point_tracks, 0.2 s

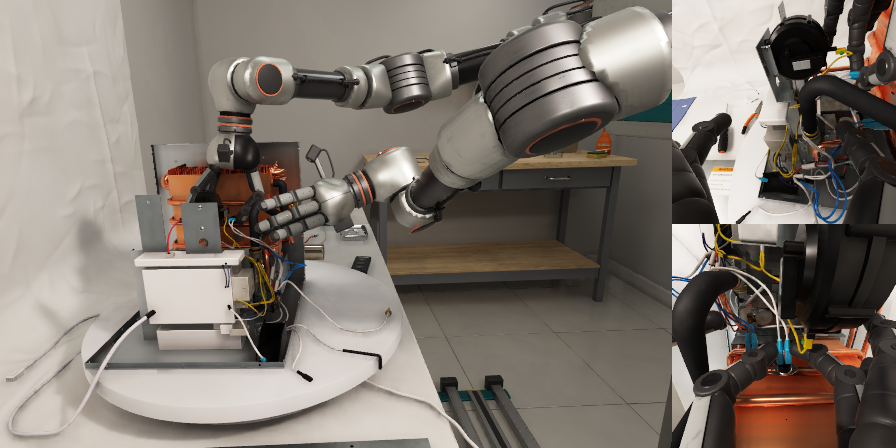R -188 -15 805, -7 98 19, -99 -5 -12, 9, tips 0 -14 144, 23 78 145, 0 12 146, -23 84 143. L -111 5 727, -92 39 -10, -9 5 99, 100, tips 0 60 145, 23 -103 129, 0 -58 147, -23 -102 130. Base. Camera 475, -3 -97 -26
0: (233.3, 147.9, 0.782)
1: (239.5, 215.3, 0.806)
2: (223.4, 214.5, 0.803)
3: (0.000, -0.014, 0.144)
4: (0.023, 0.078, 0.145)
5: (0.000, 0.012, 0.146)
6: (-0.023, 0.084, 0.143)
10: (334.3, 198.1, 0.739)
11: (269.3, 227.8, 0.786)
12: (264.5, 224.3, 0.667)
13: (0.000, 0.060, 0.145)
14: (0.023, -0.103, 0.129)
15: (0.000, -0.058, 0.147)
16: (-0.023, -0.102, 0.130)
base: (0.000, 0.000, 0.000)

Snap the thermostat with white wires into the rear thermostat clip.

0: (231.3, 150.5, 0.778)
1: (234.8, 217.4, 0.807)
2: (223.5, 216.7, 0.805)
3: (0.000, 0.013, 0.129)
5: (0.000, -0.027, 0.120)
6: (-0.023, 0.089, 0.139)
10: (344.2, 195.6, 0.740)
11: (278.7, 224.5, 0.788)
12: (276.3, 224.1, 0.669)
16: (-0.023, -0.103, 0.129)
